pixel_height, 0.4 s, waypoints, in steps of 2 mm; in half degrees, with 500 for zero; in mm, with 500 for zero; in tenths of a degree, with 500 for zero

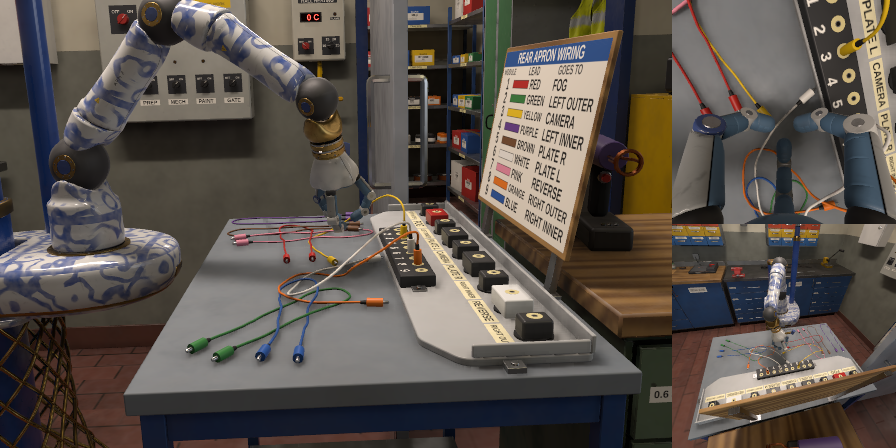R 10 269 1177, 17 94 29, 70 9 -71, 24, tips 0 -20 133, 17 10 133, -17 10 132. Base. Camera 1203, -1 22 97, 100 3 0

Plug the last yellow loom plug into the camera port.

R334230459472533526501t500500500i500499499m501500500 B500500500
